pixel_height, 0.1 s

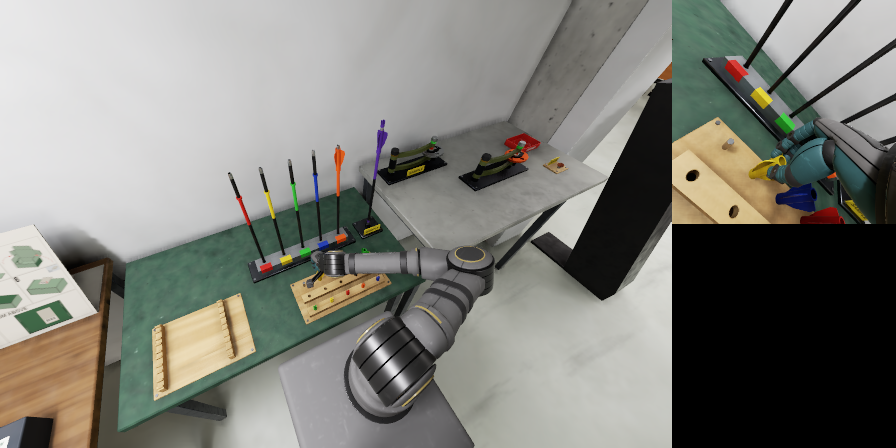R -58 767 446, 0 100 0, -44 0 90, 8, tips 13 28 105, 21 48 106, 6 49 106. Base. Camera 825, 0 76 65, 100 0 0

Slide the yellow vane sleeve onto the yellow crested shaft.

R318269059500500500492t502515494i498496498m499494497
